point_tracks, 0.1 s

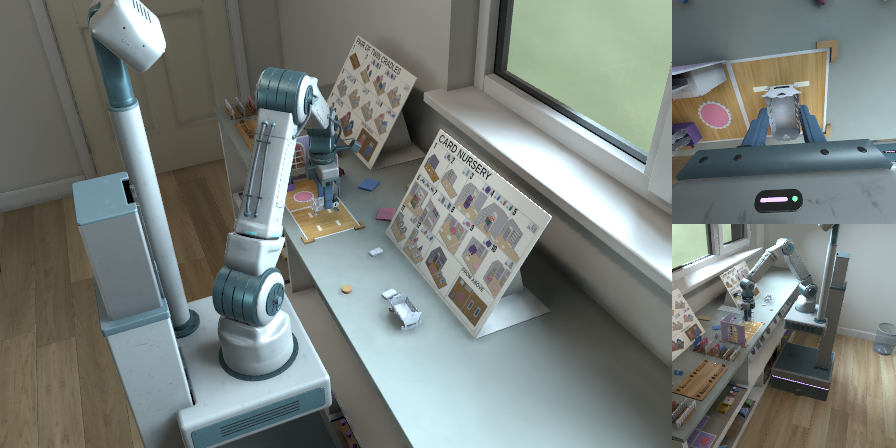R -29 -64 1717, 3 82 57, 34 53 -78, 40. Base. Camera 1710, -5 -82 -57
0: (321.9, 158.7, 1.649)
1: (320.3, 193.1, 1.741)
2: (327.8, 204.3, 1.694)
base: (0.000, 0.000, 0.000)

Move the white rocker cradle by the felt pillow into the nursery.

0: (316.7, 155.5, 1.673)
1: (315.3, 189.7, 1.764)
2: (322.5, 200.1, 1.721)
